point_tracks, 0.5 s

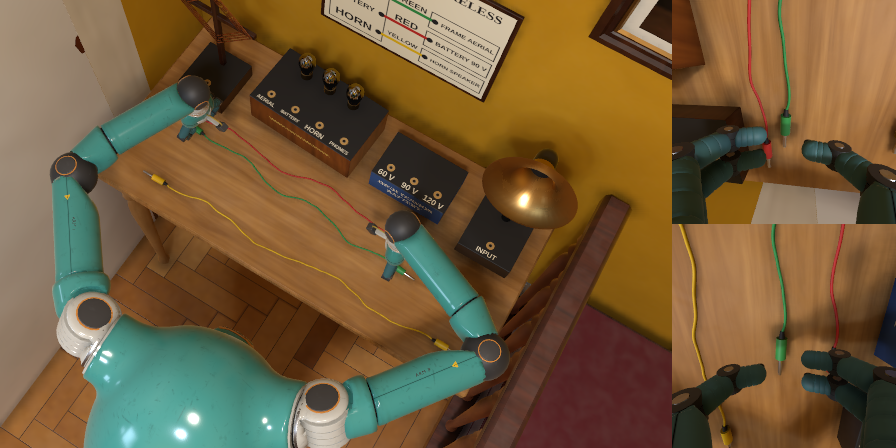R 145 82 1769, 4 32 95, 49 -83 26, 30, tips 0 -24 129, 12 23 131, -12 23 131. L -331 -245 1853, -12 14 98, -60 78 -19, 30, tips 0 24 129, 12 -23 130, -12 -23 130. Base. Camera 1743, 6 -35 -93
0: (399.5, 243.4, 1.656)
1: (392.3, 267.7, 1.763)
2: (402.5, 249.3, 1.776)
3: (0.000, -0.024, 0.129)
4: (0.012, 0.023, 0.131)
5: (-0.012, 0.023, 0.131)
10: (195.5, 107.6, 1.735)
11: (191.9, 129.9, 1.848)
12: (205.0, 114.3, 1.858)
13: (0.000, 0.024, 0.129)
14: (0.012, -0.023, 0.130)
15: (-0.012, -0.023, 0.130)
base: (0.000, 0.000, 0.000)

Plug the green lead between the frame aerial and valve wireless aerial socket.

0: (398.2, 239.4, 1.662)
1: (392.4, 269.4, 1.762)
2: (402.7, 251.9, 1.779)
3: (0.000, -0.025, 0.130)
4: (0.012, 0.024, 0.131)
5: (-0.012, 0.024, 0.131)
10: (192.1, 102.2, 1.742)
11: (187.1, 131.2, 1.847)
12: (198.8, 115.7, 1.864)
